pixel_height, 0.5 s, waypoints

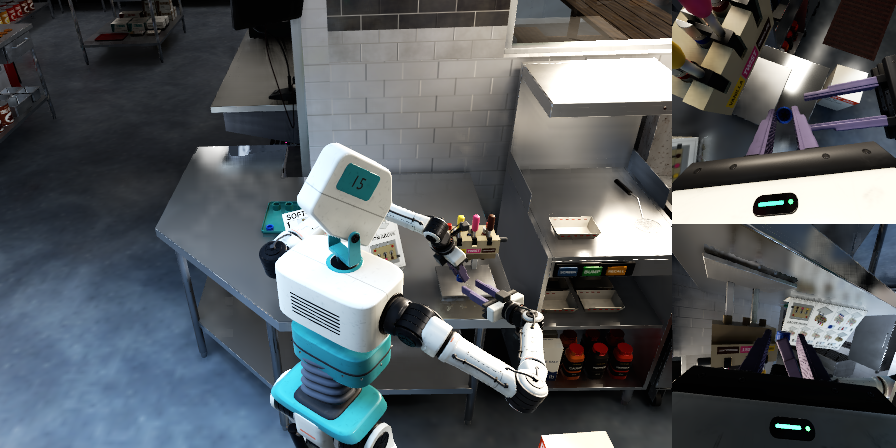R 399 1269 1468, -50 17 85, -86 0 -50, 47. L 370 1252 1513, 41 88 24, 51 0 -86, 29. Base. Camera 1397, -2 56 83, 100 4 0

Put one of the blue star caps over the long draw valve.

R461279123500500500500 L460274145500500500471 B500500500
